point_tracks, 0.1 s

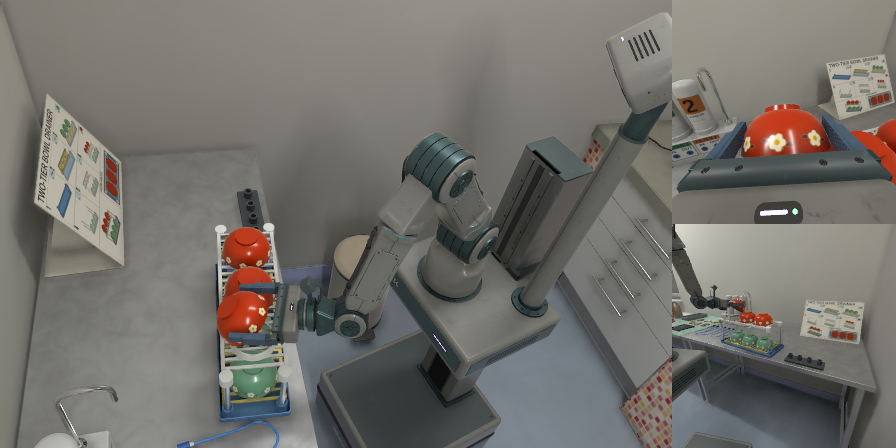R -192 178 1148, -100 -2 8, 7 -72 69, 108. Base. Camera 2047, 11 -68 -72
0: (298.6, 313.2, 1.139)
1: (233.6, 338.5, 1.104)
2: (245.2, 285.9, 1.192)
base: (0.000, 0.000, 0.000)

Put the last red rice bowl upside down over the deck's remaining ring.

0: (298.8, 315.7, 1.143)
1: (234.1, 340.6, 1.109)
2: (245.5, 288.8, 1.196)
